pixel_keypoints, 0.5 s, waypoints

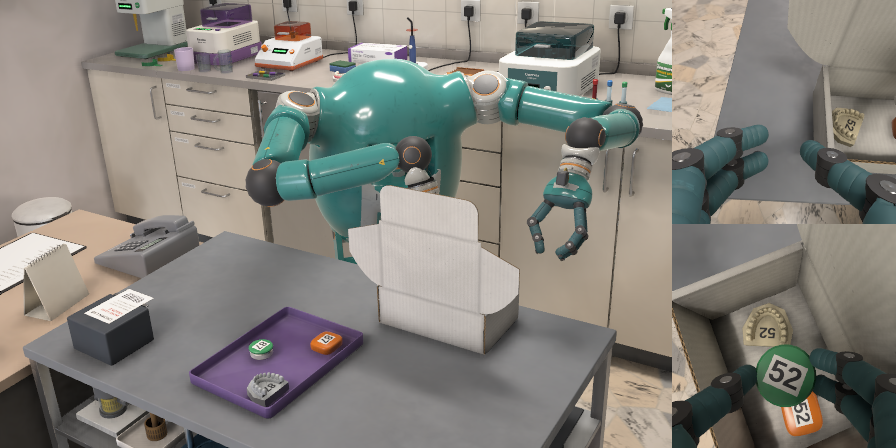R 215 90 1550, 28 96 7, -82 28 -50, 39, tips 0 -29 146, 12 28 147, -12 28 147. L 407 45 1503, -33 92 -19, -83 -18 53, 24, tips 0 21 146, 12 -20 147, -12 -20 147. Base. Camera 853, -7 -91 -41

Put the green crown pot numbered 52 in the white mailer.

R592532520618612517601623522t500512497i500491498m500490498 L730448500701531501725538499t500500500i500501500m500500500
